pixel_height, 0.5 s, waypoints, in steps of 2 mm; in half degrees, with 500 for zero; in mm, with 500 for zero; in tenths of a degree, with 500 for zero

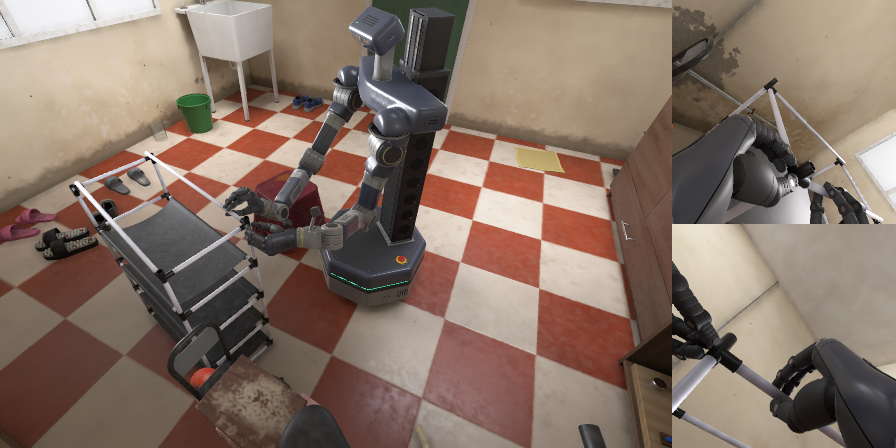R -323 661 796, -67 -13 -73, 13 -99 5, 7, tips 15 35 124, 23 56 126, 7 57 125, -10 43 56, -22 42 51. L -239 666 721, -85 -4 53, 53 -2 85, 7, tips 15 -36 124, 23 -58 125, 7 -58 125, -10 -40 66, -21 -39 59. Base. Camera 1392, 1 67 74, 100 -1 0

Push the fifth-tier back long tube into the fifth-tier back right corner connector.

R229209366500500500493t503519493i498487495m499495498r500500500l500500500 L251226363500500500499t500500500i500500500m500500500r500500499l500500499 B500500500
